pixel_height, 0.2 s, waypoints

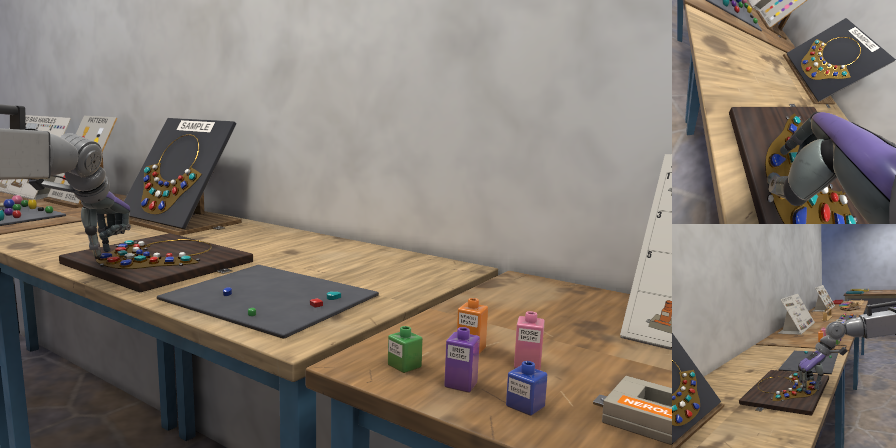R -473 316 1240, 0 100 0, 4 0 100, 15, tips 15 24 122, 15 71 123, 6 37 87, -9 32 79, -18 32 71. Base. Camera 363, 0 21 98, 100 0 0

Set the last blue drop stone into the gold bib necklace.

R102243056500500500501t500500500i500500500m500499500r500500499l500500500
